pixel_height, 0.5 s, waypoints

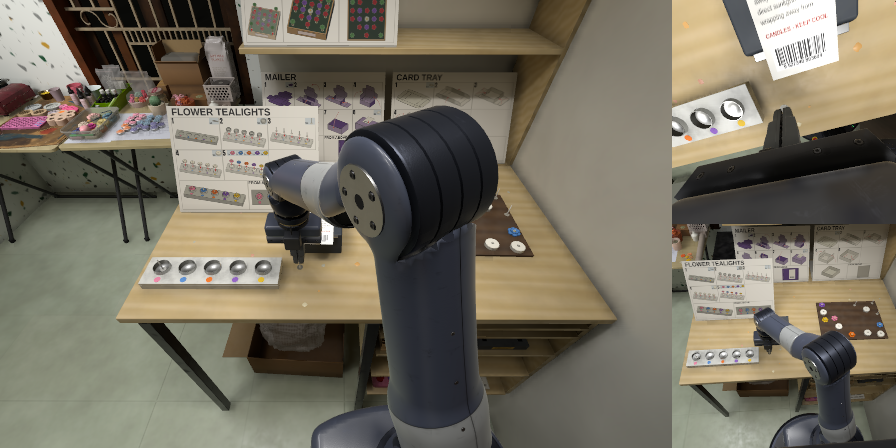R -85 547 438, 1 100 0, 100 -1 -1, 1. Base. Head -6 45. Camera 632, 0 71 71, 100 0 0

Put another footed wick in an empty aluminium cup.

R214250091500500501499 B500500500
